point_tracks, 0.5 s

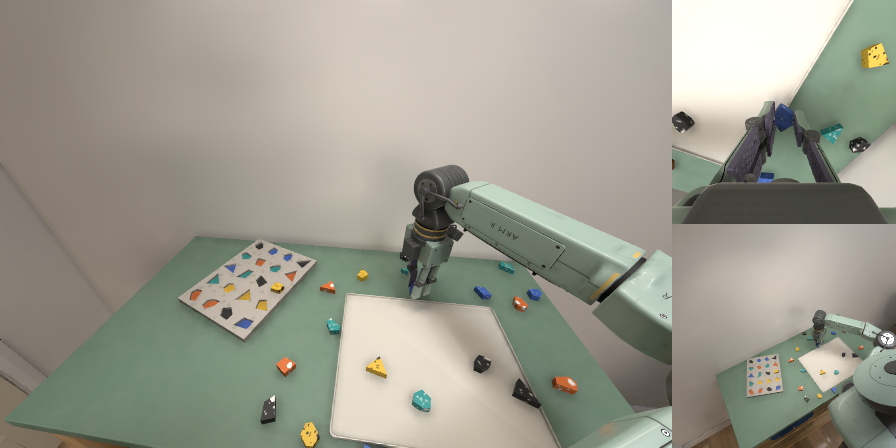R 185 140 567, 0 84 54, -37 -50 78, 23. Base. Camera 492, 0 -84 -54
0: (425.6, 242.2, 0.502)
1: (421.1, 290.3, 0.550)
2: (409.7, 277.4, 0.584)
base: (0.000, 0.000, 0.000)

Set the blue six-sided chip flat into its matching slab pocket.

0: (370.0, 227.1, 0.545)
1: (372.0, 271.2, 0.598)
2: (361.2, 263.6, 0.621)
